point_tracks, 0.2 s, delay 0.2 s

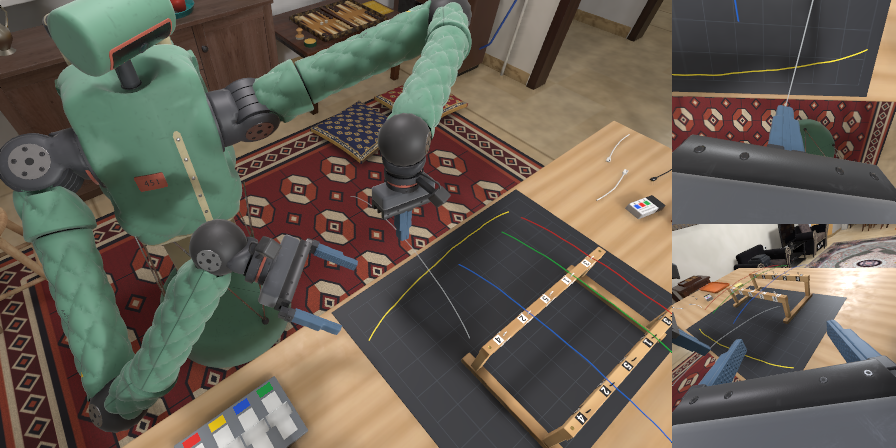R 9 113 626, 93 37 8, -24 74 -62, 110. L 135 18 785, 10 77 63, -90 33 -27, 0. Camera 1586, -1 -65 -76
0: (270.7, 266.2, 0.616)
1: (349.2, 260.2, 0.666)
2: (330.7, 329.4, 0.585)
10: (402.4, 182.5, 0.709)
11: (397.3, 233.5, 0.782)
12: (405.8, 230.2, 0.788)

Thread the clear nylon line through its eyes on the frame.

10: (396.4, 186.4, 0.714)
11: (398.3, 239.8, 0.778)
12: (405.9, 235.3, 0.785)
